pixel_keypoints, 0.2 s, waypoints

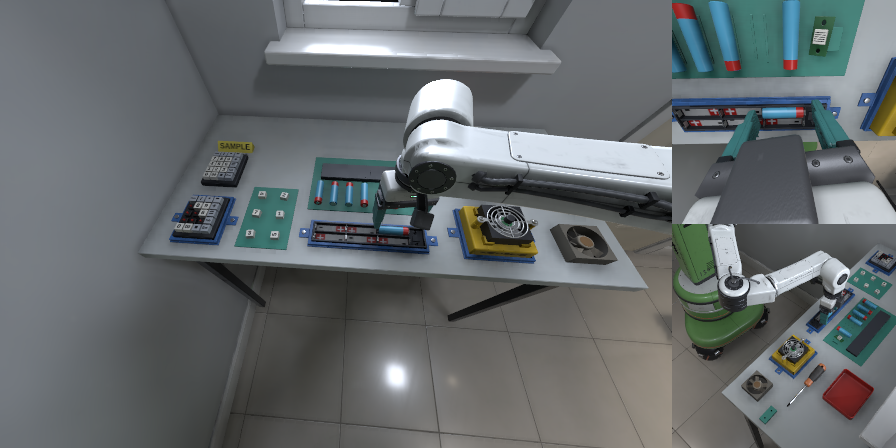R 128 -11 472, 0 52 85, 100 -8 5, 75. Base. Camera 440, 0 -52 -85

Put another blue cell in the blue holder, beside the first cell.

R576414532541489505577463545 B500500500
